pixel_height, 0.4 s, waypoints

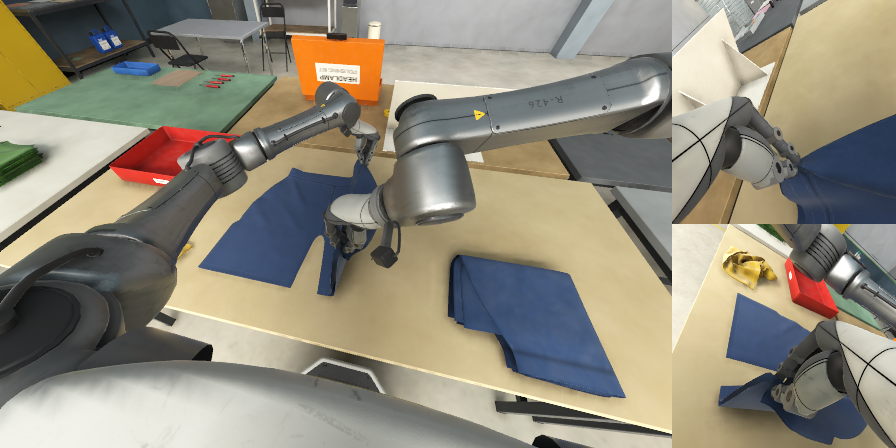R 14 383 245, 0 100 0, -78 0 62, 0, tips 18 44 133, 23 61 136, 6 59 135, -11 54 131. L 94 468 644, 0 100 0, -93 0 -36, 0, tips 17 -43 135, 27 -54 136, 2 -54 136, -11 -49 130. Base. Head 13 52. Camera 586, -1 79 62, 100 1 0

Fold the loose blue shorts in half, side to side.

R340244202500500499500t503527487i498480491m500490495r500501501 L362159117500500499500t504466483i493518491m503512493r500498501 B498593502 E499500
